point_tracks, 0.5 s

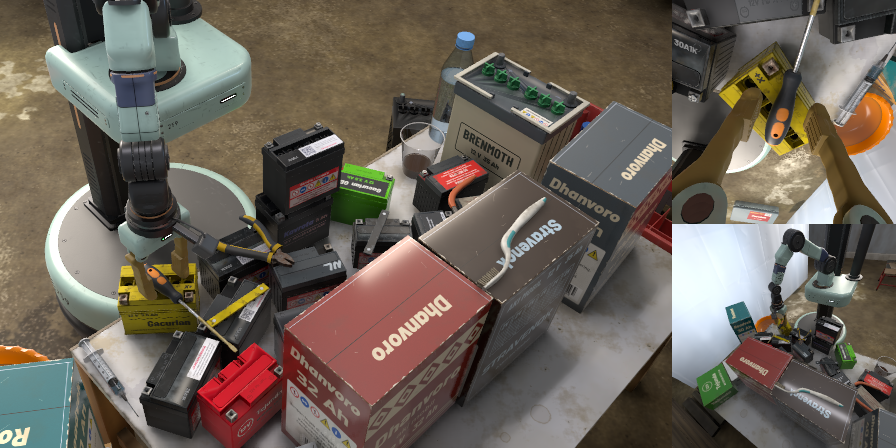R -248 76 1013, -7 69 72, -67 50 -54, 42. Camera 915, 7 -69 -72
0: (153.0, 217.9, 0.927)
1: (179.6, 264.4, 1.030)
2: (145.0, 287.6, 0.996)

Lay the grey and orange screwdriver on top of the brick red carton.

0: (154.3, 226.6, 0.939)
1: (172.9, 277.0, 1.035)
2: (154.3, 289.8, 1.016)
